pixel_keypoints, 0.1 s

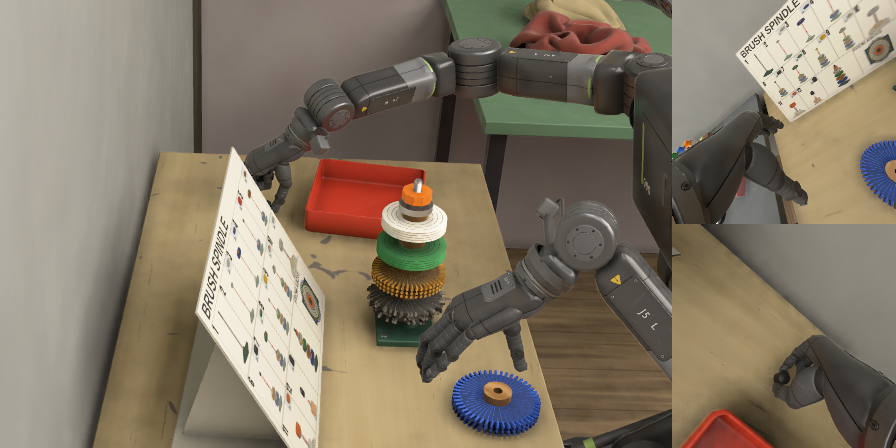R -126 -33 2007, -6 85 52, -100 -2 -8, 8, tips 15 31 124, 15 63 125, 6 45 62, -10 43 56, -22 41 51. L 168 169 1373, -6 86 52, 100 2 7, 96, tips 15 12 123, 21 -106 124, 4 -106 125, -13 -107 122, -28 -104 102. Base. Camera 1027, 6 -86 -51

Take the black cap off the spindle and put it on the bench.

R431383500438471500419471500t500499500i500501500m500500500r500500500l500500500 L647583500 B500500500
